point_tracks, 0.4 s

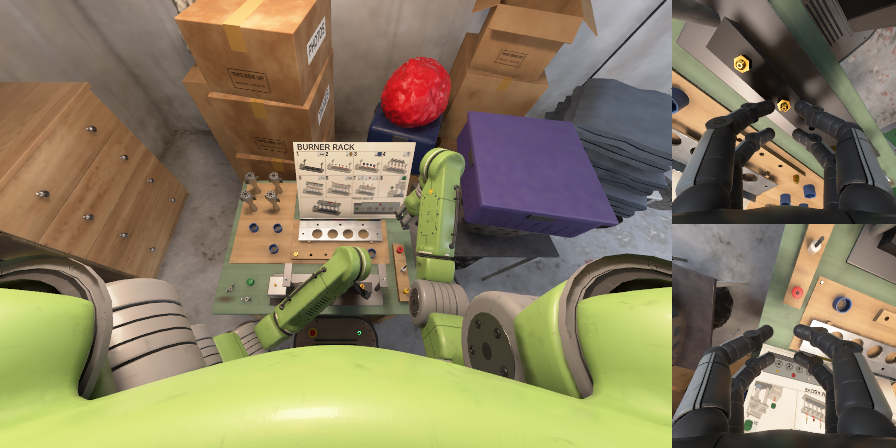R 246 -13 743, 0 47 88, -94 31 -16, 22, tips 19 -19 146, 18 19 147, -18 19 147, -18 -19 146. L 15 192 742, -7 40 91, -70 63 -33, 21, tips 19 19 147, 18 -18 147, -18 -18 146, -18 18 146. Base. Head 0 62. Camera 805, 0 -47 -88
0: (421.4, 198.6, 0.637)
1: (414.6, 217.2, 0.746)
2: (403.6, 221.1, 0.740)
3: (0.019, -0.019, 0.146)
4: (0.018, 0.019, 0.147)
5: (-0.018, 0.019, 0.147)
6: (-0.018, -0.019, 0.146)
10: (343.4, 273.9, 0.633)
11: (335.1, 285.3, 0.736)
12: (343.7, 276.5, 0.749)
13: (0.019, 0.019, 0.147)
14: (0.018, -0.018, 0.147)
15: (-0.018, -0.018, 0.146)
16: (-0.018, 0.018, 0.146)
base: (0.000, 0.000, 0.000)
head: (-0.002, 1.083)

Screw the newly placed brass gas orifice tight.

0: (421.4, 198.6, 0.637)
1: (414.7, 217.3, 0.746)
2: (403.5, 221.1, 0.739)
3: (0.019, -0.018, 0.146)
5: (-0.018, 0.020, 0.146)
10: (343.1, 274.8, 0.637)
11: (335.6, 287.7, 0.737)
12: (341.7, 277.0, 0.754)
14: (0.018, -0.019, 0.146)
